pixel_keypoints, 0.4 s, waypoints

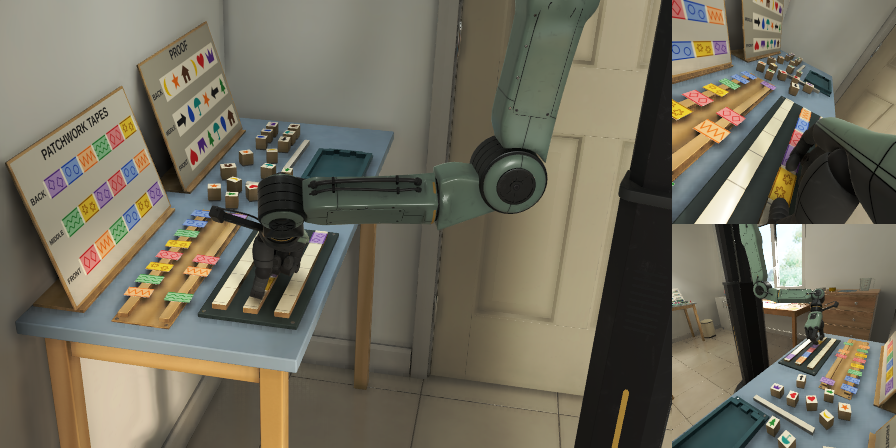R -125 107 1501, -21 86 46, 20 -43 88, 24, tips 22 26 128, 23 86 130, 8 52 84, -13 49 74. Base. Camera 1565, 3 -90 -43

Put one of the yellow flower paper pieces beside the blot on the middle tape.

R440500499425598498431578501t500497500i500503500m500500501r500500501 B500500500
